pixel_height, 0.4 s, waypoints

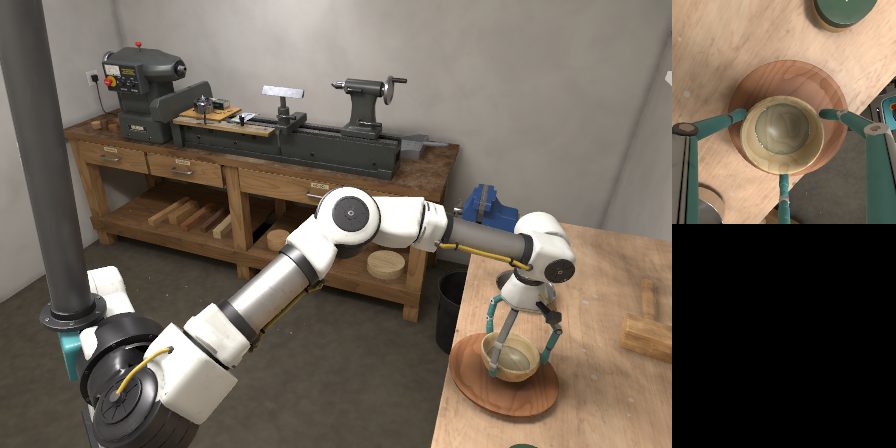R 372 733 697, 0 100 0, -97 0 23, 123, tips 0 -69 199, 59 33 199, -58 33 200. Base. Camera 903, 0 51 86, 100 -1 0

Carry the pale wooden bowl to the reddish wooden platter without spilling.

R508350177500500500514t500495500i506504500m493504500 B500500500
